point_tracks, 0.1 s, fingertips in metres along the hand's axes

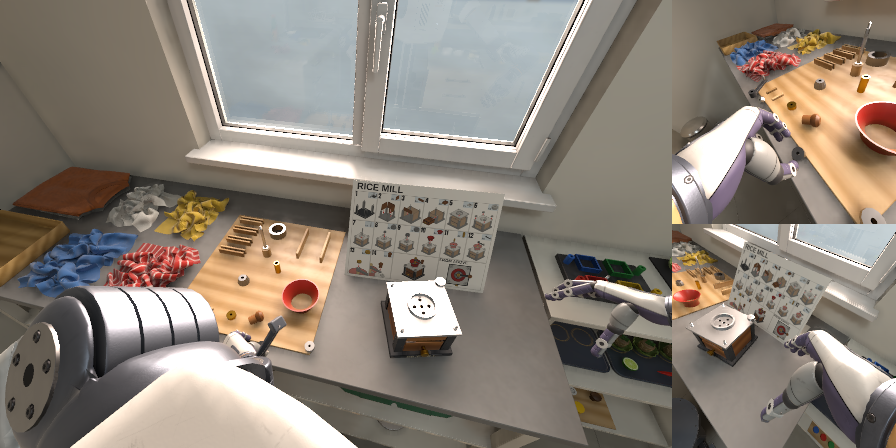R 469 192 568, -43 70 57, -17 -68 71, 96, tips 15 -12 123, 21 106 124, 4 106 125, -13 107 122, -28 104 102. L -199 298 702, 15 37 92, 90 34 -28, 40, tips 15 -19 124, 23 -74 126, 6 -75 125, -10 -40 66, -21 -39 60. Base. Camera 754, 0 -72 -69
0: (635.0, 284.8, 0.499)
1: (597.0, 349.4, 0.526)
2: (552.1, 295.0, 0.609)
3 thumb: (0.015, -0.012, 0.123)
4 index: (0.021, 0.106, 0.124)
5 middle: (0.004, 0.106, 0.125)
6 ring: (-0.013, 0.107, 0.122)
7 little: (-0.028, 0.104, 0.102)
10: (229.4, 346.0, 0.592)
11: (263.3, 350.9, 0.693)
12: (243.3, 339.5, 0.710)
13 thumb: (0.015, -0.019, 0.124)
14 index: (0.023, -0.074, 0.126)
15 middle: (0.006, -0.075, 0.125)
16 ring: (-0.010, -0.040, 0.066)
17 little: (-0.021, -0.039, 0.060)
base: (0.000, 0.000, 0.000)

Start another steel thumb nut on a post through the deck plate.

0: (635.1, 285.0, 0.499)
1: (597.1, 349.6, 0.526)
2: (552.2, 295.1, 0.609)
10: (236.6, 348.4, 0.606)
11: (267.2, 351.1, 0.711)
12: (247.1, 340.4, 0.725)
13 thumb: (0.015, -0.020, 0.124)
15 middle: (0.006, -0.074, 0.125)
16 ring: (-0.010, -0.041, 0.065)
